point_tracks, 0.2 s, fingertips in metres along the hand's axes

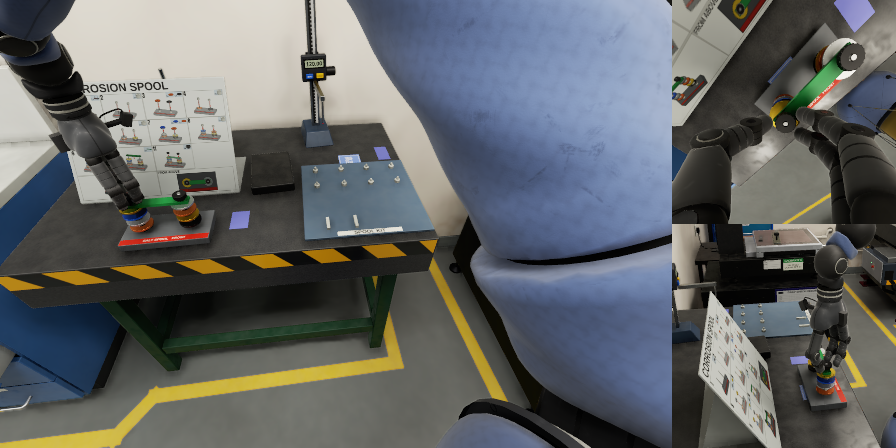R -459 -65 650, 0 72 69, 73 47 -49, 29, tips 0 -26 177, 15 25 178, -15 25 178. Base. Camera 530, 0 -72 -69
0: (90.6, 142.0, 0.567)
1: (117.5, 188.0, 0.662)
2: (126.3, 197.5, 0.638)
3 thumb: (0.000, -0.026, 0.177)
4 index: (0.015, 0.025, 0.178)
5 middle: (-0.015, 0.025, 0.178)
base: (0.000, 0.000, 0.000)

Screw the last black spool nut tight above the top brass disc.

0: (90.4, 141.7, 0.566)
1: (112.1, 190.7, 0.654)
2: (130.6, 194.5, 0.644)
5 middle: (-0.015, 0.025, 0.179)
